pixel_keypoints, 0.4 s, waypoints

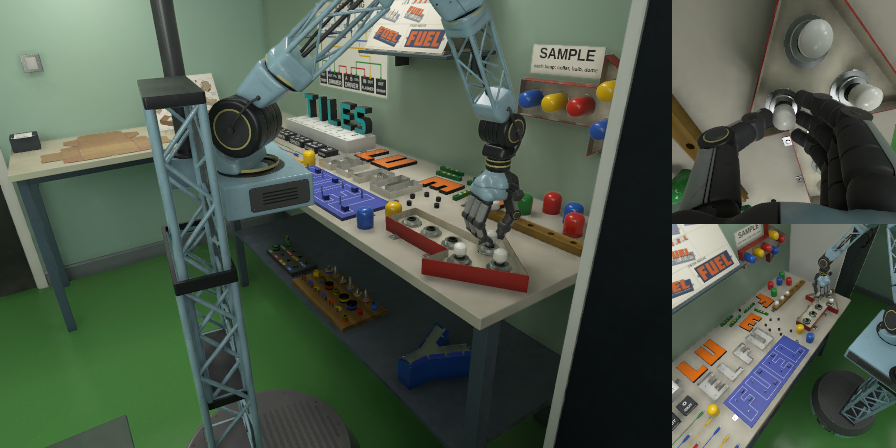R 410 23 1234, 5 91 41, -97 13 -19, 28, tips 0 -27 176, 30 22 178, 0 25 179, -30 22 178. Camera 630, -4 -91 -42

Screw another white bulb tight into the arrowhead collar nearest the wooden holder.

R657448501658510499648513502t500525489i500487496m500484494r500488496
